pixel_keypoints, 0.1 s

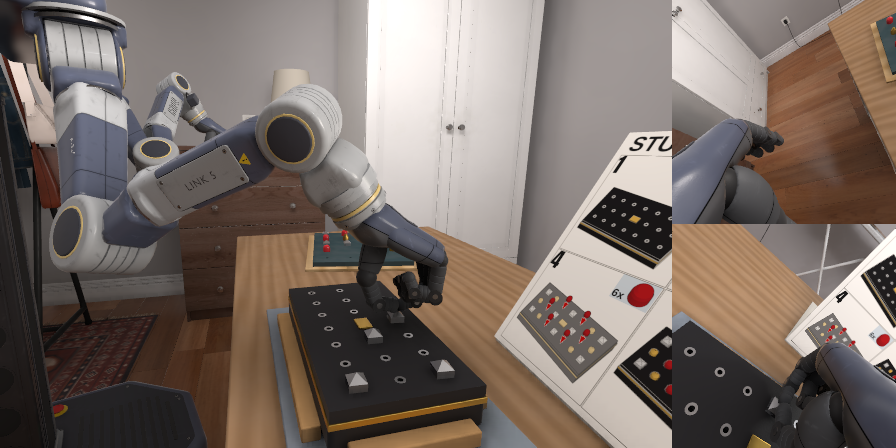R 73 105 426, 0 98 21, 96 -5 27, 0, tips 17 39 106, 20 52 108, 7 43 74, -10 41 66, -22 39 60. L -336 -175 1092, 1 98 20, -85 11 -51, 96, tips 15 12 123, 21 -106 124, 4 -106 125, -13 -107 122, -28 -104 102. Base. Camera 248, 0 -98 -21

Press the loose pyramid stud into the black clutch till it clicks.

R565502508551654506570650509t501503498i501495497m500500500r500500500l500500500 L384348500 B500500500
